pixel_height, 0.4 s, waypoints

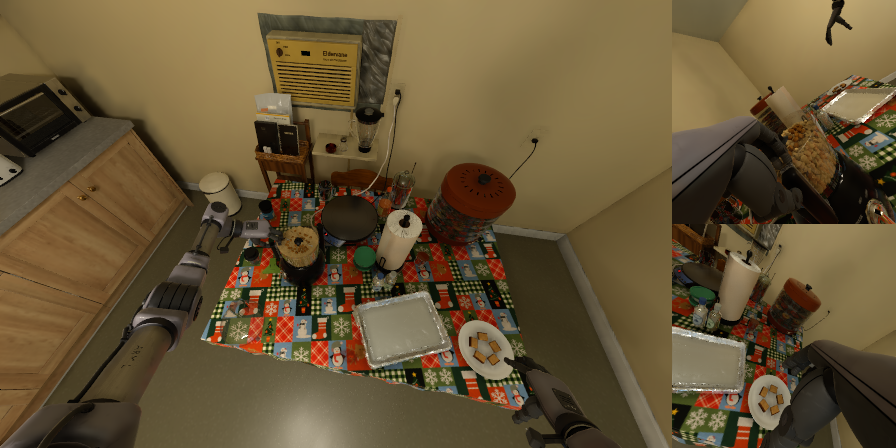R 431 669 -16, 0 100 0, 34 0 94, 96, tips 15 -12 123, 26 105 124, 5 106 125, -16 106 122, -40 102 103. L -242 762 440, 36 93 6, -92 37 -13, 32, tips 17 -21 124, 22 -68 125, 5 -69 124, -12 -43 56, -28 -40 51. Base. Head 20 55. Camera 995, 0 82 57, 100 0 0

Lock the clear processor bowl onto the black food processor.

R514388326 L273242233500500500520t498509501i501488500m500487501r500502507l501502506 B500500500 E500500
